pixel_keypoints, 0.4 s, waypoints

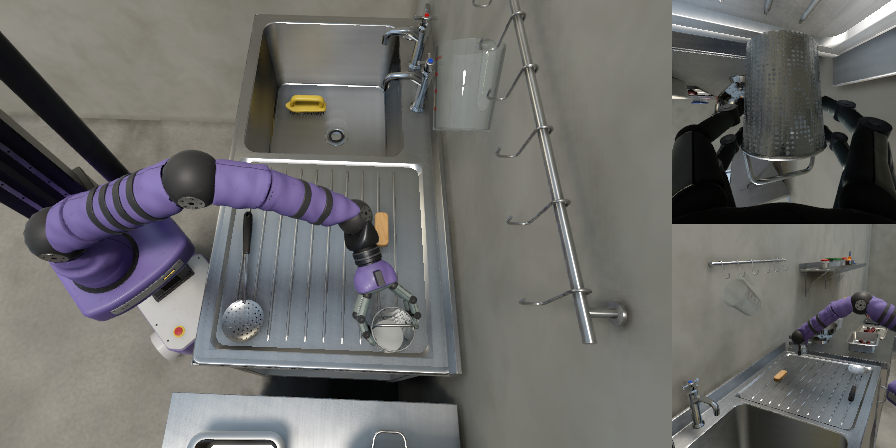R 118 223 824, 31 95 2, 94 -31 15, 74, tips 18 -45 147, 18 45 147, -18 46 146, -18 -48 147. Camera 965, 0 -41 -91

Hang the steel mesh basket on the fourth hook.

R513535389538626396566584410t500519498i500474496m500472496r500529496
